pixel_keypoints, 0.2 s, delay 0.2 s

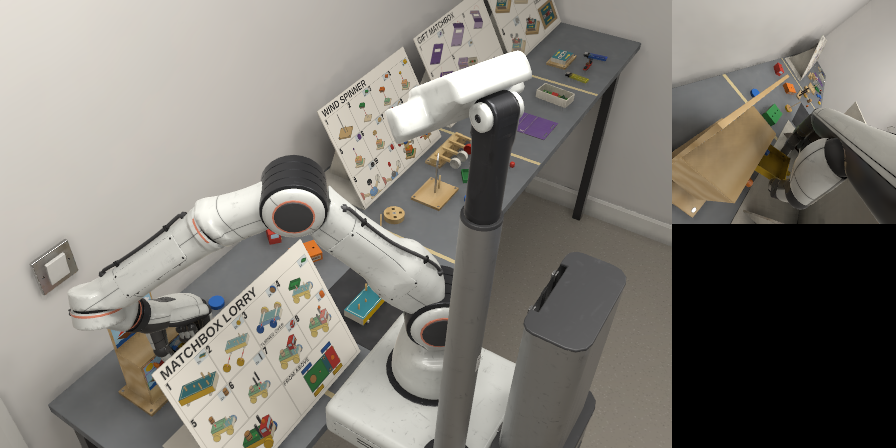R -288 265 1469, 28 81 52, 50 -58 64, 27, tips 21 33 177, 22 99 178, 9 63 90, -14 61 80, -31 59 73. Base. Camera 1279, -2 -75 -66

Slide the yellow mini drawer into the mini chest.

R338635499349705508359689501t502506499i500495499m500500500r500500501l501500500 B500500500
